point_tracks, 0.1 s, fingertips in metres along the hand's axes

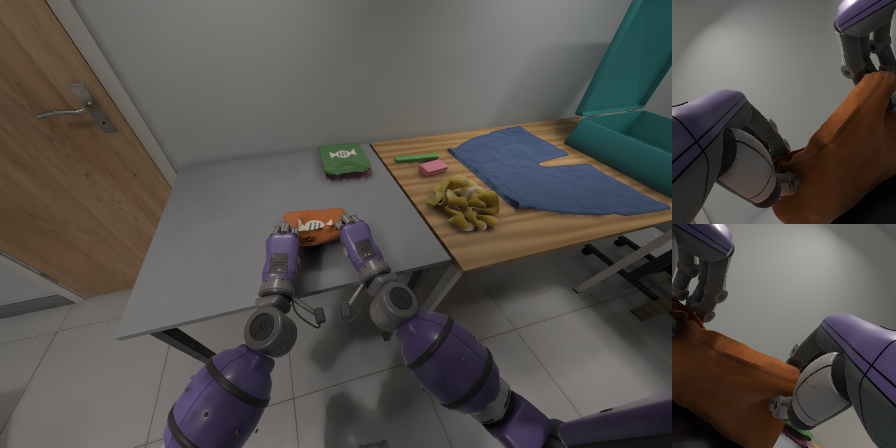R 13 20 562, -26 -19 95, -25 -93 -26, 4, tips 15 40 123, 21 58 125, 4 59 125, -12 54 122. L -105 38 545, -8 -21 97, -3 98 21, 5, tips 16 -39 123, 21 -59 125, 5 -59 125, -13 -55 122. Base. Head -11 47. Camera 1284, 0 -68 -73
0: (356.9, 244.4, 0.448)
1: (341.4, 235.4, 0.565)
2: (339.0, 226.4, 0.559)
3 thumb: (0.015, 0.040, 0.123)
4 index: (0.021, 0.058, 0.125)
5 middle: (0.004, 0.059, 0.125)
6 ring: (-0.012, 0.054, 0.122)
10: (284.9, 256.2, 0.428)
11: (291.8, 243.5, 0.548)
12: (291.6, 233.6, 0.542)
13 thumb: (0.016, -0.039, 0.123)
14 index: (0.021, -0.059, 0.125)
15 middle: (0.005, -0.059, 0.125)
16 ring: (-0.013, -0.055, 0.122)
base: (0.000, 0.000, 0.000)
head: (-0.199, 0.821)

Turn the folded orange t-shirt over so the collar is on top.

0: (358.9, 253.3, 0.449)
1: (342.3, 241.2, 0.565)
2: (340.4, 234.0, 0.559)
3 thumb: (0.016, 0.047, 0.121)
4 index: (0.021, 0.053, 0.123)
5 middle: (0.004, 0.057, 0.124)
10: (287.1, 266.1, 0.429)
11: (293.0, 249.9, 0.548)
12: (292.8, 242.1, 0.543)
13 thumb: (0.016, -0.045, 0.121)
14 index: (0.021, -0.054, 0.123)
15 middle: (0.005, -0.057, 0.124)
16 ring: (-0.013, -0.056, 0.122)
head: (-0.197, 0.821)
